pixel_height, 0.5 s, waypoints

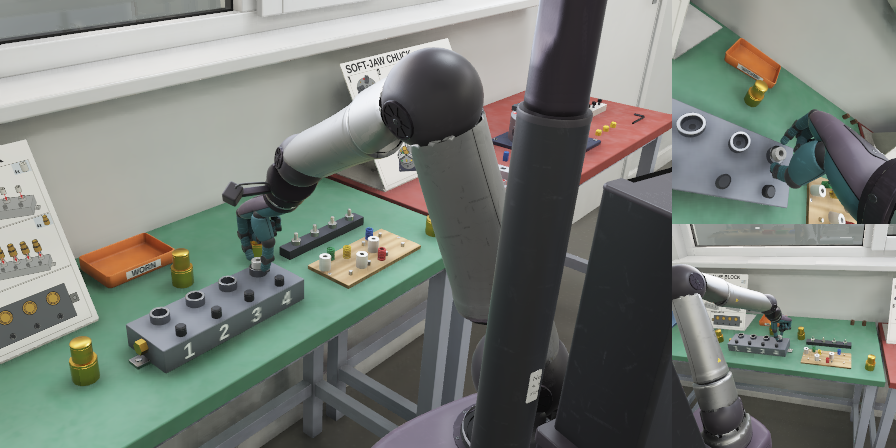R -118 577 1027, 1 100 -1, -60 1 80, 20, tips 15 22 124, 15 70 125, 7 44 67, -10 41 59, -22 40 55. Base. Camera 644, 1 44 90, 100 -2 0

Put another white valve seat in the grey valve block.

R265246085500500500498t500502500i500500500m500500507r500499507l501500504 B500500500
